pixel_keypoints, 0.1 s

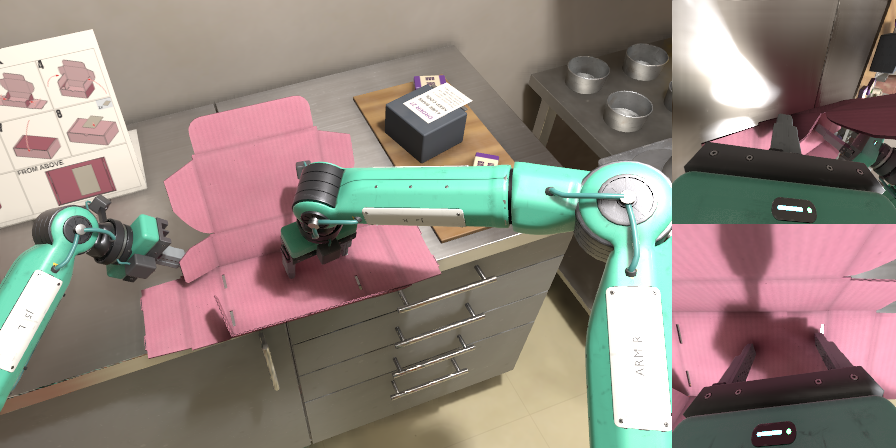R -32 60 959, -6 48 88, 89 -37 27, 88. L -247 63 950, 66 25 70, 68 -59 -43, 0. Base. Camera 786, -4 -64 -76

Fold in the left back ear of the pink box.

R484511512451580510510541511 L304534467371551476364560476 B500500500
